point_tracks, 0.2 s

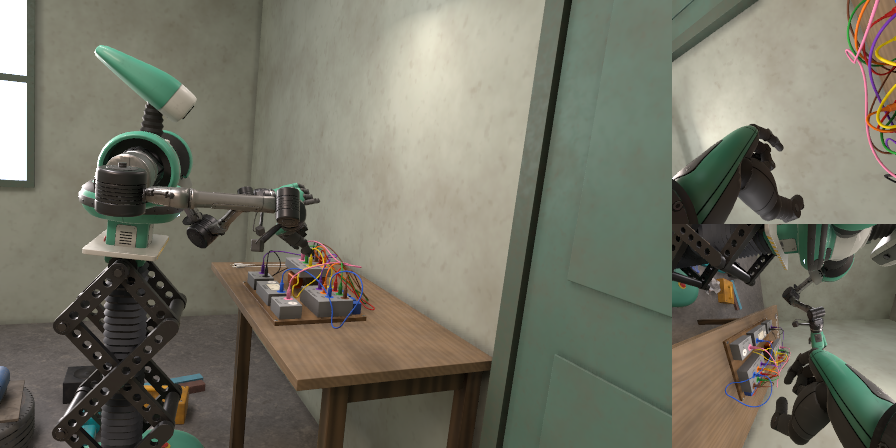R -81 66 1321, 47 63 62, -59 -29 75, 10, tips 17 30 106, 17 65 108, 6 43 74, -10 40 66, -21 39 60. L -100 -69 1799, 40 4 92, -91 16 39, 46, tips 15 -5 122, 15 -89 123, 7 -44 74, -9 -40 66, -22 -39 60. Base. Camera 545, 9 -98 -16
0: (275.7, 218.8, 1.247)
1: (305.4, 252.2, 1.309)
2: (298.7, 248.2, 1.332)
3: (0.017, 0.030, 0.106)
4: (0.017, 0.065, 0.108)
5: (0.006, 0.043, 0.074)
6: (-0.010, 0.040, 0.066)
7: (-0.021, 0.039, 0.060)
10: (287.7, 199.3, 1.689)
11: (296.2, 204.1, 1.812)
12: (313.9, 200.6, 1.786)
13: (0.015, -0.005, 0.122)
14: (0.015, -0.089, 0.123)
15: (0.007, -0.044, 0.074)
16: (-0.009, -0.040, 0.066)
17: (-0.022, -0.039, 0.060)
base: (0.000, 0.000, 0.000)

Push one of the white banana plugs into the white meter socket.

0: (275.7, 218.5, 1.247)
1: (305.4, 252.0, 1.310)
2: (298.6, 247.9, 1.333)
3: (0.017, 0.029, 0.106)
4: (0.017, 0.065, 0.107)
5: (0.006, 0.044, 0.074)
6: (-0.010, 0.041, 0.065)
7: (-0.021, 0.039, 0.059)
10: (291.4, 202.7, 1.746)
11: (304.6, 209.3, 1.864)
12: (320.5, 206.2, 1.830)
16: (-0.010, -0.039, 0.066)
17: (-0.021, -0.039, 0.060)
